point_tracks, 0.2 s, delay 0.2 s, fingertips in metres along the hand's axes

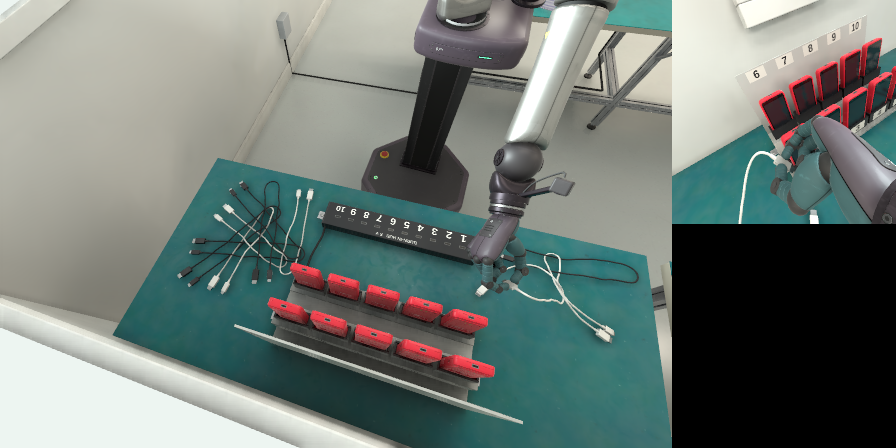R 326 120 578, 42 88 20, -88 45 -14, 2, tips 19 34 107, 18 56 109, 7 45 63, -10 43 56, -22 42 51. Base. Camera 754, -6 -45 -89
0: (487.8, 230.6, 0.554)
1: (513.0, 283.8, 0.580)
2: (503.7, 289.4, 0.577)
3 thumb: (0.019, 0.034, 0.107)
4 index: (0.018, 0.056, 0.109)
5 middle: (0.007, 0.045, 0.063)
6 ring: (-0.010, 0.043, 0.056)
7 little: (-0.022, 0.042, 0.051)
base: (0.000, 0.000, 0.000)

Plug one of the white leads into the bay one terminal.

0: (487.6, 221.4, 0.564)
1: (509.3, 284.5, 0.558)
2: (498.2, 287.0, 0.558)
3 thumb: (0.021, 0.054, 0.094)
4 index: (0.022, 0.037, 0.096)
7 little: (-0.021, 0.041, 0.052)
